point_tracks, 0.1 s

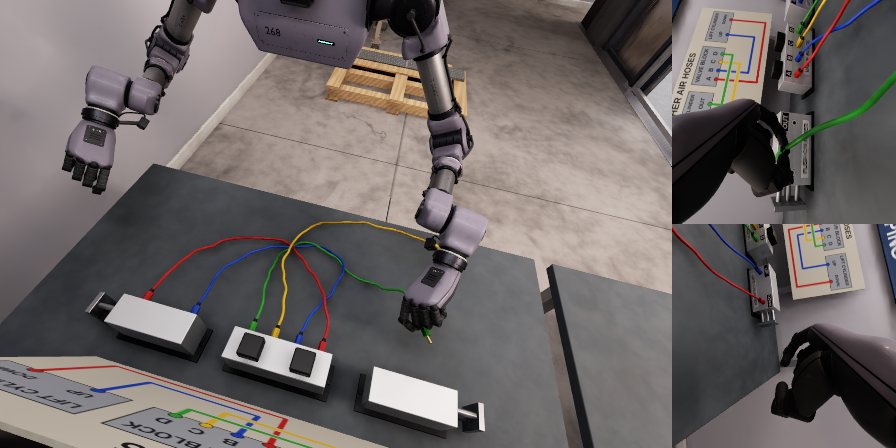R -553 -86 680, -57 73 37, 44 65 -61, 11, tips 15 28 109, 23 65 110, 5 44 74, -11 40 66, -27 37 59. L 178 216 612, 10 97 23, 86 -20 47, 2, tips 14 -34 108, 22 -57 109, 5 -45 63, -12 -42 56, -28 -40 51. Base. Camera 700, 9 -60 -79
0: (105.2, 140.6, 0.635)
1: (90.5, 181.0, 0.689)
2: (89.7, 189.0, 0.670)
3: (0.015, 0.028, 0.109)
4: (0.023, 0.065, 0.110)
5: (0.005, 0.044, 0.074)
6: (-0.011, 0.040, 0.066)
7: (-0.027, 0.037, 0.059)
10: (420.4, 274.4, 0.584)
11: (426.3, 327.3, 0.617)
12: (418.5, 331.2, 0.607)
13: (0.014, -0.034, 0.108)
14: (0.022, -0.057, 0.109)
15: (0.005, -0.045, 0.063)
16: (-0.012, -0.042, 0.056)
17: (-0.028, -0.040, 0.051)
base: (0.000, 0.000, 0.000)

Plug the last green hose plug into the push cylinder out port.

0: (105.2, 140.6, 0.635)
1: (90.6, 181.0, 0.689)
2: (89.7, 189.1, 0.670)
4: (0.023, 0.066, 0.109)
5: (0.005, 0.043, 0.074)
6: (-0.012, 0.041, 0.065)
7: (-0.027, 0.037, 0.060)
10: (415.4, 273.5, 0.586)
11: (414.8, 327.8, 0.616)
12: (406.6, 330.0, 0.608)
13: (0.018, -0.049, 0.101)
14: (0.021, -0.042, 0.099)
16: (-0.012, -0.043, 0.056)
17: (-0.027, -0.040, 0.051)
